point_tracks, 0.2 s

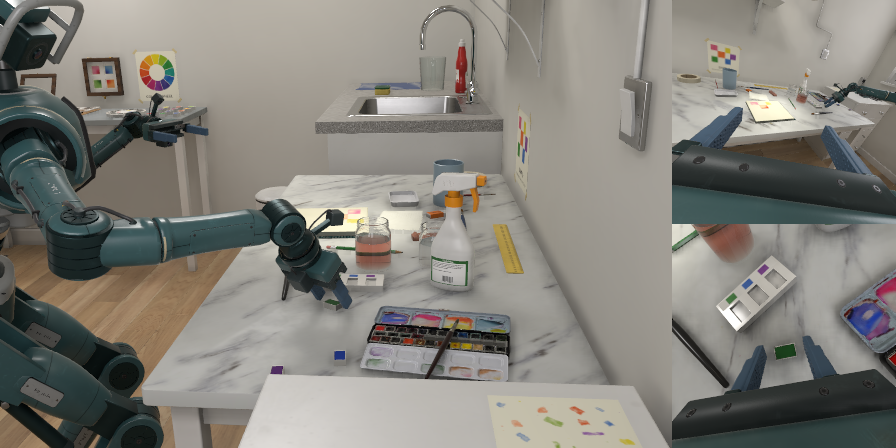R -7 131 1179, 38 64 67, 78 17 -60, 52. L -400 -242 1778, 85 20 -49, -53 26 -81, 110. Base. Camera 507, -3 -95 -31
0: (303.8, 255.5, 1.098)
1: (315.8, 291.1, 1.201)
2: (346.8, 300.5, 1.158)
10: (156.3, 128.1, 1.837)
11: (170.3, 137.7, 1.726)
12: (204.4, 130.3, 1.830)
base: (0.000, 0.000, 0.000)

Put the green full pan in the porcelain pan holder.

0: (303.8, 255.6, 1.098)
1: (321.3, 292.8, 1.193)
2: (341.0, 298.8, 1.166)
